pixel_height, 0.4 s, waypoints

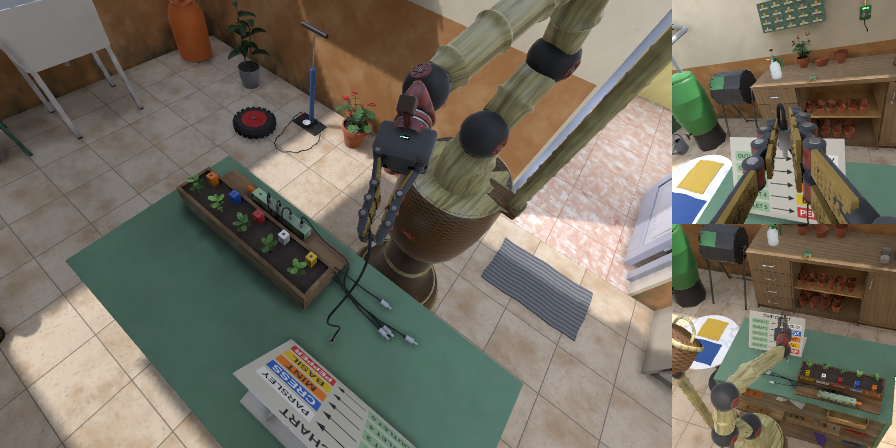R 93 388 245, -35 26 -90, -91 16 39, 12. Base. Camera 920, 8 84 54, 100 -9 0

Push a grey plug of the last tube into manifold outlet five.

R388199441493512507488
